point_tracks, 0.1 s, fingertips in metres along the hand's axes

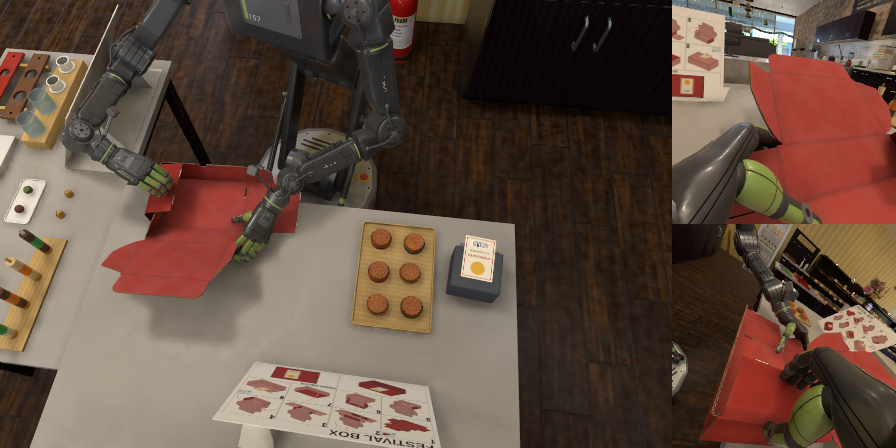R -480 -116 1335, 27 46 85, 89 22 -40, 56, tips 15 11 124, 21 82 125, 4 83 125, -12 84 122, -28 86 109. L -277 39 1339, -71 39 58, 7 -78 62, 93, tips 26 10 124, 20 -94 126, 4 -101 125, -12 -98 122, -28 -105 102. Base. Camera 2011, -4 -43 -90
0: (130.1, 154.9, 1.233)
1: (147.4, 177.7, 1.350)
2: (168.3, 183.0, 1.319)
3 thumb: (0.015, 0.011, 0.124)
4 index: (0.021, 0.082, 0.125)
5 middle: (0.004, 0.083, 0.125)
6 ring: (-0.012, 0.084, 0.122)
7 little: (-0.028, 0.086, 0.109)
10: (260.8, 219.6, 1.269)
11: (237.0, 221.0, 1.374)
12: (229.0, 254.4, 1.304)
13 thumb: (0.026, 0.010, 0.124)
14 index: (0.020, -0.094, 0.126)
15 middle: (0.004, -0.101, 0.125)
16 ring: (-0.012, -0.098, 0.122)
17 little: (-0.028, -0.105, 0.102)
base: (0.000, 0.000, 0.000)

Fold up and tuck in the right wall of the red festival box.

0: (130.4, 155.2, 1.234)
1: (147.5, 177.9, 1.351)
2: (168.7, 183.3, 1.320)
3 thumb: (0.016, 0.011, 0.124)
4 index: (0.022, 0.084, 0.125)
6 ring: (-0.012, 0.083, 0.122)
7 little: (-0.027, 0.086, 0.110)
10: (261.9, 218.1, 1.285)
11: (237.3, 223.4, 1.382)
12: (231.0, 250.9, 1.320)
13 thumb: (0.016, 0.001, 0.126)
14 index: (0.021, -0.094, 0.126)
15 middle: (0.004, -0.100, 0.125)
16 ring: (-0.012, -0.095, 0.122)
17 little: (-0.028, -0.104, 0.103)
